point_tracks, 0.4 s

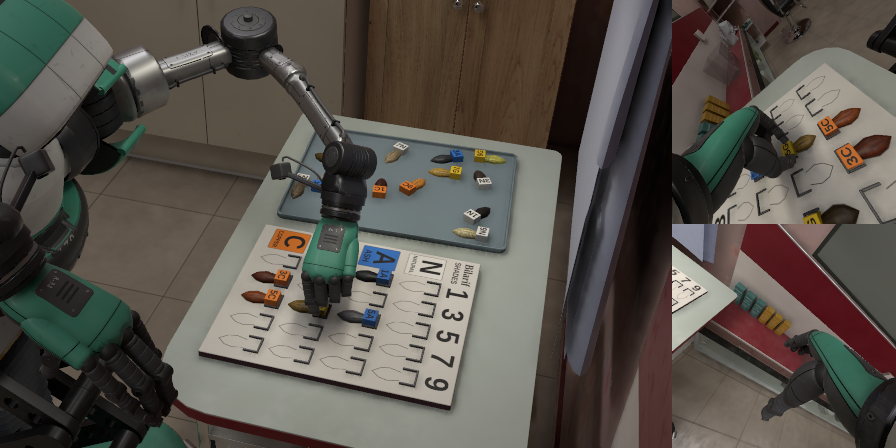R -211 144 813, -2 79 62, 97 18 -19, 96, tips 15 -12 123, 21 106 124, 4 106 125, -13 107 122, -28 104 102. L -26 119 1334, -2 78 62, 26 -60 76, 10, tips 15 -29 125, 15 -62 125, 6 -45 63, -10 -42 56, -22 -41 51. Base. Camera 950, 2 -79 -62
0: (86.2, 282.9, 0.739)
1: (48.8, 366.6, 0.824)
2: (164.2, 393.2, 0.803)
3: (0.015, -0.012, 0.123)
4: (0.021, 0.106, 0.124)
5: (0.004, 0.106, 0.125)
6: (-0.013, 0.107, 0.122)
7: (-0.028, 0.104, 0.102)
10: (318.6, 240.9, 1.260)
11: (320.7, 295.5, 1.346)
12: (315.3, 308.5, 1.323)
13: (0.015, -0.029, 0.125)
14: (0.015, -0.062, 0.125)
15: (0.006, -0.045, 0.063)
16: (-0.010, -0.042, 0.056)
17: (-0.022, -0.041, 0.051)
base: (0.000, 0.000, 0.000)

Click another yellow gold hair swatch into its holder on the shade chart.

0: (86.0, 283.7, 0.739)
1: (48.7, 367.3, 0.824)
2: (164.1, 394.0, 0.802)
10: (320.2, 244.5, 1.273)
11: (320.5, 303.3, 1.351)
12: (316.9, 311.6, 1.335)
13: (0.017, -0.054, 0.116)
14: (0.019, -0.039, 0.117)
17: (-0.021, -0.041, 0.052)
